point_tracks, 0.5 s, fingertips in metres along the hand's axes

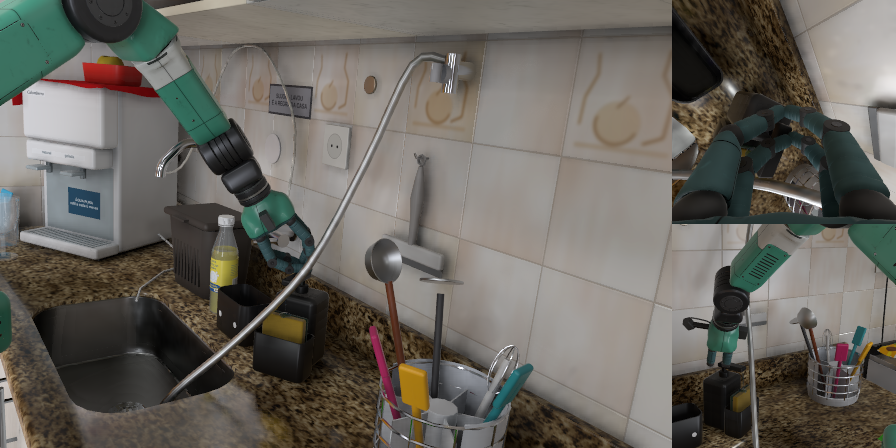R -66 72 1028, 46 79 40, 87 -49 -4, 0, tips 18 -5 146, 18 7 146, -18 11 148, -18 1 142. Camera 486, 9 -97 -22
0: (264.7, 209.9, 0.980)
1: (293.7, 265.4, 1.029)
2: (303.3, 260.0, 1.028)
3 thumb: (0.018, -0.005, 0.146)
4 index: (0.018, 0.007, 0.146)
5 middle: (-0.018, 0.011, 0.148)
6 ring: (-0.018, 0.001, 0.142)

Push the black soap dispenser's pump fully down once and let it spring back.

0: (265.0, 220.8, 0.984)
1: (293.7, 275.6, 1.033)
2: (303.3, 270.3, 1.032)
3 thumb: (0.018, -0.002, 0.145)
4 index: (0.018, 0.003, 0.144)
5 middle: (-0.018, 0.003, 0.144)
6 ring: (-0.018, -0.003, 0.145)
